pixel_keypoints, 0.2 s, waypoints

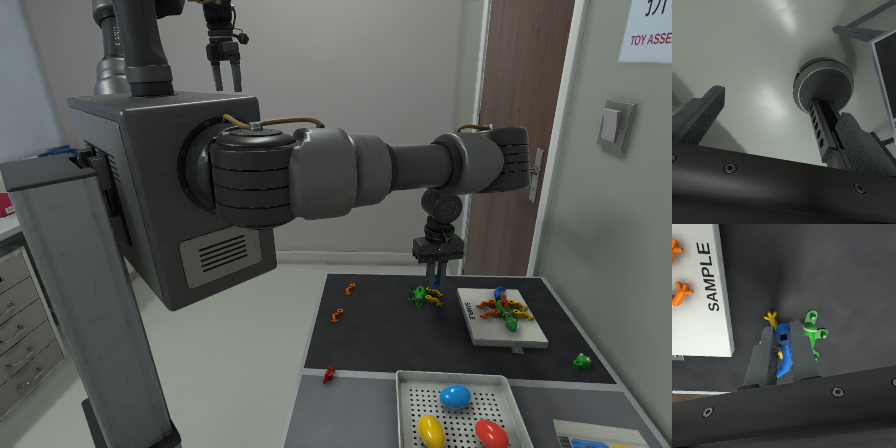R 247 147 954, 3 92 39, -99 10 -14, 14. L -322 -408 1144, 4 92 39, 66 27 -70, 110. Base. Camera 590, -4 -92 -39

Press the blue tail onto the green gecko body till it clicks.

R592511556594573550586573557 L386229500402296500382294500
